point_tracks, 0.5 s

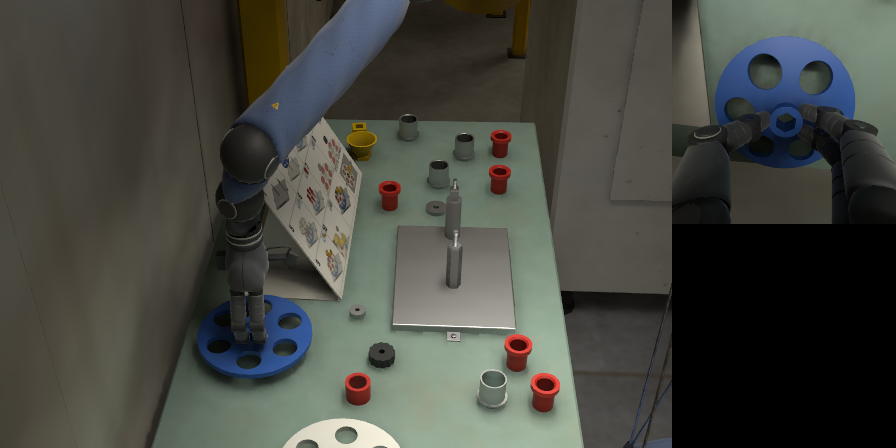R -142 170 1670, 3 80 60, -3 60 -80, 34, tips 0 -28 176, 15 28 178, -15 28 178. Base. Camera 2009, -3 -80 -60
0: (247.0, 267.4, 1.598)
1: (254.7, 310.7, 1.691)
2: (251.5, 331.8, 1.648)
3: (0.000, -0.028, 0.176)
4: (0.015, 0.028, 0.178)
5: (-0.015, 0.028, 0.178)
base: (0.000, 0.000, 0.000)

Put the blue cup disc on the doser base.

0: (310.3, 235.5, 1.560)
1: (314.7, 284.3, 1.647)
2: (313.5, 299.4, 1.616)
3: (0.000, -0.003, 0.165)
4: (0.015, 0.007, 0.171)
5: (-0.015, 0.008, 0.171)
